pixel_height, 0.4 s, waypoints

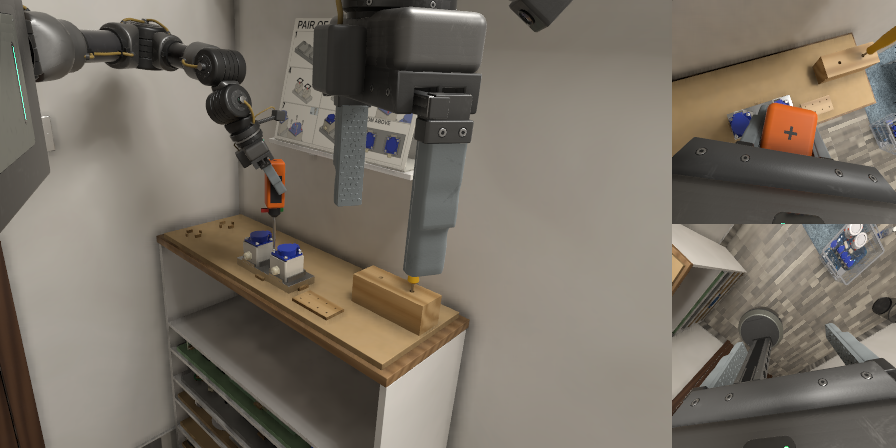R 34 103 292, 0 100 0, 32 0 -95, 110. L -118 308 1054, 49 86 14, 27 0 -96, 42. Base. Camera 570, 2 35 94, 100 -5 0

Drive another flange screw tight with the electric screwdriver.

R379215467 L277188253500500500490
